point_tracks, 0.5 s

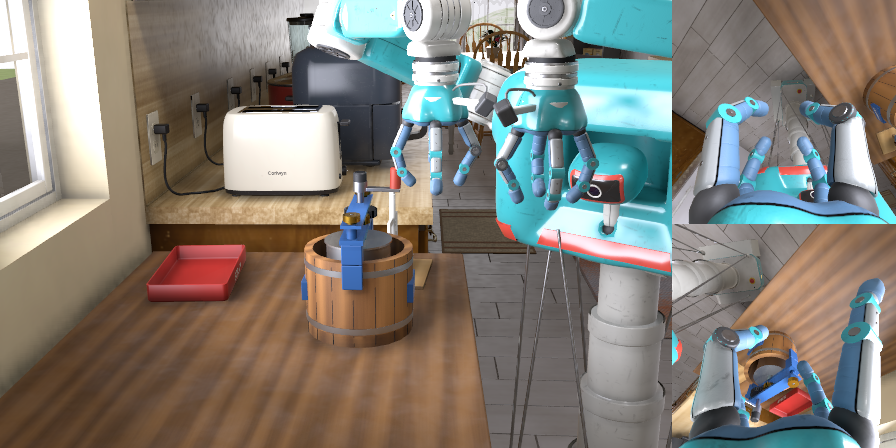R 133 -63 1074, 3 96 28, -99 0 10, 50, tips 0 -31 123, 90 0 114, 0 31 123, -90 0 114. L 250 -37 951, 2 96 27, -100 1 4, 49, tips 0 31 123, 31 0 123, 0 -31 123, -31 0 123. Base. Camera 534, -3 -96 -28
0: (434.4, 86.6, 1.040)
1: (460.0, 176.1, 1.071)
2: (408.0, 176.4, 1.078)
3: (0.000, -0.031, 0.123)
4: (0.090, 0.000, 0.114)
5: (0.000, 0.031, 0.123)
6: (-0.090, 0.000, 0.114)
10: (549.1, 91.2, 0.919)
11: (515.0, 192.9, 0.953)
12: (573.5, 192.0, 0.950)
13: (0.000, 0.031, 0.123)
14: (0.031, 0.000, 0.123)
15: (0.000, -0.031, 0.123)
16: (-0.031, 0.000, 0.123)
base: (0.000, 0.000, 0.000)

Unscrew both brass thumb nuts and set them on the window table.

0: (435.2, 86.1, 1.041)
1: (460.8, 175.5, 1.071)
2: (408.4, 175.8, 1.079)
3: (0.000, -0.032, 0.123)
4: (0.094, 0.000, 0.110)
5: (0.000, 0.032, 0.123)
6: (-0.094, 0.000, 0.110)
10: (549.9, 90.6, 0.920)
11: (515.5, 192.2, 0.954)
12: (574.2, 191.3, 0.951)
13: (0.000, 0.032, 0.123)
14: (0.032, 0.000, 0.123)
15: (0.000, -0.032, 0.123)
16: (-0.032, 0.000, 0.123)
base: (0.084, 0.000, 0.002)
